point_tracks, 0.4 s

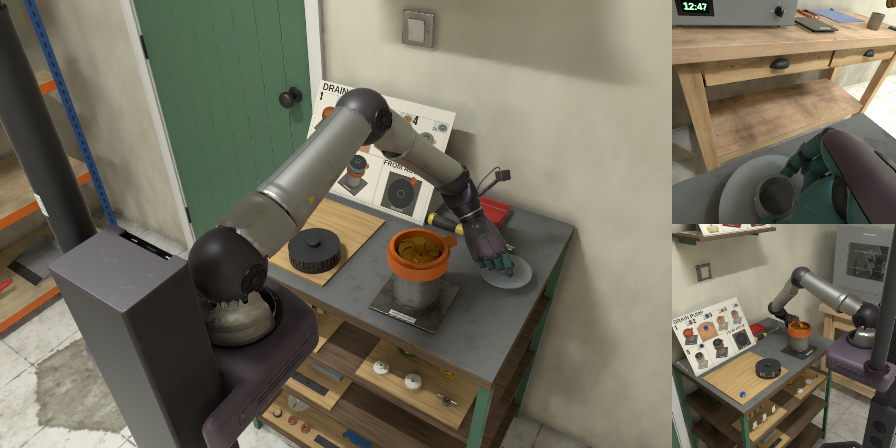R 386 94 1229, 49 65 59, 14 61 -78, 26, tips 15 18 124, 14 72 125, 6 45 63, -11 43 56, -22 42 51. Base. Camera 896, -4 -78 -62
0: (487.3, 230.4, 1.158)
1: (500.3, 257.5, 1.246)
2: (507.9, 270.8, 1.211)
3: (0.015, 0.018, 0.124)
4: (0.014, 0.072, 0.125)
5: (0.006, 0.045, 0.063)
6: (-0.011, 0.043, 0.056)
7: (-0.022, 0.042, 0.051)
base: (0.000, 0.000, 0.000)

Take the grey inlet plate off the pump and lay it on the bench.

0: (485.8, 237.8, 1.175)
1: (500.1, 266.7, 1.256)
2: (504.8, 275.6, 1.232)
3: (0.016, 0.033, 0.121)
4: (0.017, 0.058, 0.123)
6: (-0.011, 0.043, 0.055)
